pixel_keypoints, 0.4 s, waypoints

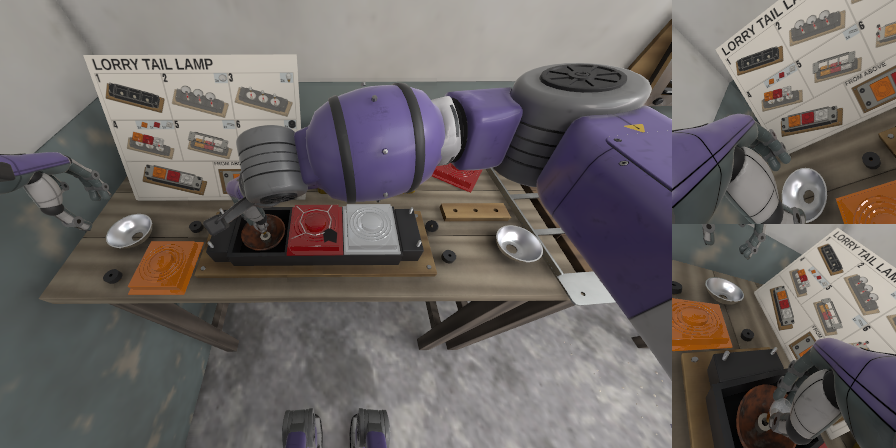R -151 -4 461, 0 59 81, -67 -61 44, 14, tips 15 32 124, 23 60 125, 5 63 125, -10 42 56. L -419 -28 410, 0 58 81, 22 79 -57, 52, tips 15 -13 124, 24 -81 126, 6 -80 125, -10 -40 66. Base. Head 0 54. Camera 435, 0 -58 -81

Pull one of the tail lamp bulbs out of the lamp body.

R388381371416473405411463394t503530486i498487495m500485493r500500501 L180387500247502496263450503t500501500i500500500m500500500r500500500 B500500500 E500499
